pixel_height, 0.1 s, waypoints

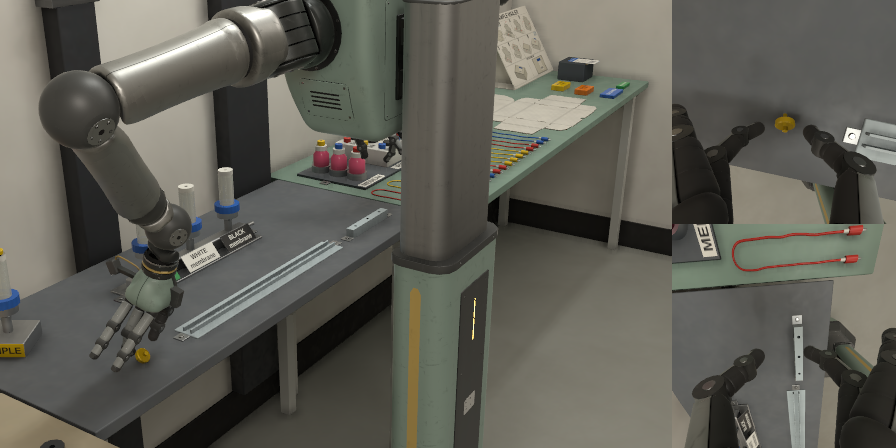R 92 652 2065, 2 100 -1, 84 -2 -55, 45, tips 0 -32 145, 23 102 129, 0 31 147, -23 102 129. L -347 762 1342, -28 96 8, 43 5 90, 44, tips 0 32 144, 23 -102 129, 0 -30 147, -23 -103 129. Base. Camera 806, 0 38 93, 100 1 0

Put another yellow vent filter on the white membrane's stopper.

R375153154500500500499t500501500i500500500m500499500r500500500 L142341044504500511501t500500500i500500499m500500500r500499499 B499500500
